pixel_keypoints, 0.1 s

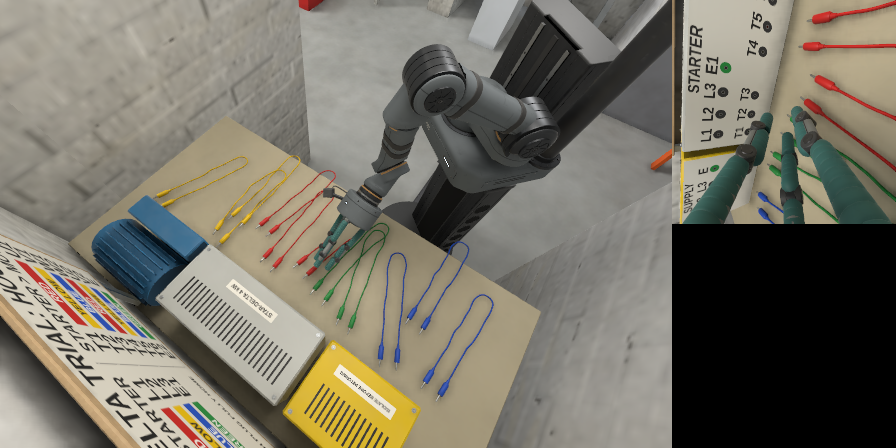R -36 97 794, -57 79 23, -46 -53 71, 30. Base. Camera 831, 3 -45 -90

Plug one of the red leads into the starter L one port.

R510500505488563504480545504 B500500500
